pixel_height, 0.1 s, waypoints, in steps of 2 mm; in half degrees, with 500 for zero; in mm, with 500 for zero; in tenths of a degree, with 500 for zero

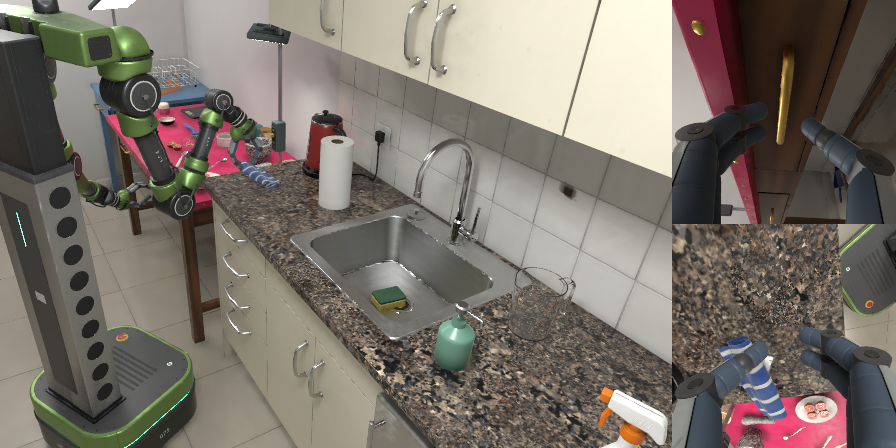R -272 730 1680, 4 100 4, -92 5 -39, 29, tips 0 -24 145, 12 22 146, -12 22 146. L -792 1094 2130, 67 0 74, -1 100 0, 32, tips 0 25 145, 12 -24 147, -12 -24 147. Base. Camera 1774, 2 50 87, 100 -5 0

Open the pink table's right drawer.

R245161522499499500501t500500500i500501500m500500500 L152190339500499499499t500500500i500500500m500500500 B500500500
